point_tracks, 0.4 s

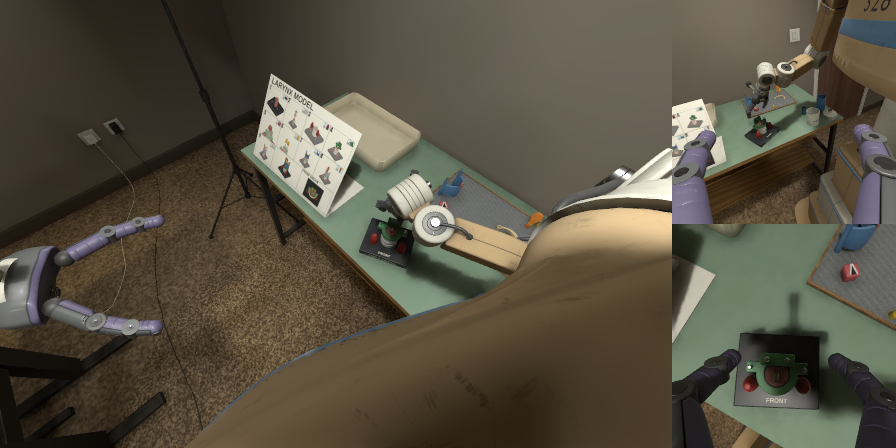R 179 -27 753, 16 11 98, 93 31 -19, 84, tips 0 -49 146, 0 51 147. L -236 58 349, 92 -9 39, 29 83 -48, 126, tips 0 75 146, 0 -74 147. Base. Camera 767, 0 -54 -84
0: (403.6, 205.8, 0.635)
1: (381.9, 207.4, 0.763)
2: (418.5, 219.0, 0.743)
3: (0.000, -0.049, 0.146)
4: (0.000, 0.051, 0.147)
10: (21.9, 285.9, 0.302)
11: (147.7, 326.5, 0.314)
12: (151.8, 221.3, 0.384)
13: (0.000, 0.075, 0.146)
14: (0.000, -0.074, 0.147)
base: (0.000, 0.000, 0.000)

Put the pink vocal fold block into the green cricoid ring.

0: (437.1, 185.2, 0.648)
1: (413.0, 191.5, 0.772)
2: (441.2, 197.8, 0.761)
3: (0.000, -0.041, 0.146)
4: (0.000, 0.033, 0.146)
10: (22.4, 285.9, 0.302)
11: (148.3, 326.6, 0.313)
12: (152.5, 221.5, 0.383)
